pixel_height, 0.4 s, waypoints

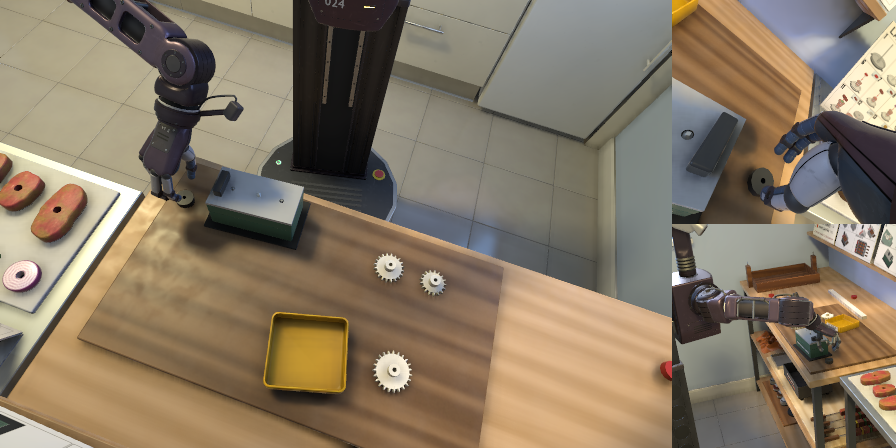R -206 593 384, 1 100 1, -46 1 -89, 33, tips 12 16 104, 20 62 105, 5 62 105, -8 33 56, -18 33 50. Base. Camera 665, 8 88 47, 100 -9 0

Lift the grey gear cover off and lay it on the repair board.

R192167127507569494490t501508499i499495500m500494499r500500499l500500500 B500500500
